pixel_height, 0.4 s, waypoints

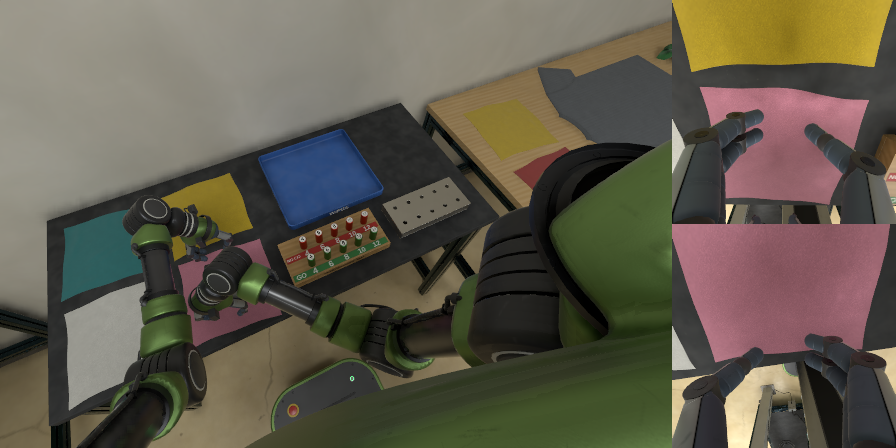R -278 801 205, 0 100 0, 93 0 35, 45, tips 0 -32 146, 12 31 146, -12 30 147. L -345 802 379, 0 100 0, 94 0 35, 45, tips 0 32 145, 12 -30 147, -12 -30 147. Base. Camera 866, 0 86 50, 100 0 0

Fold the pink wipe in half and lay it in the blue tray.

R231316017501500496501t500500500i500500500m500500500 L219256017498500503499t500500500i500499500m500499500 B500500500
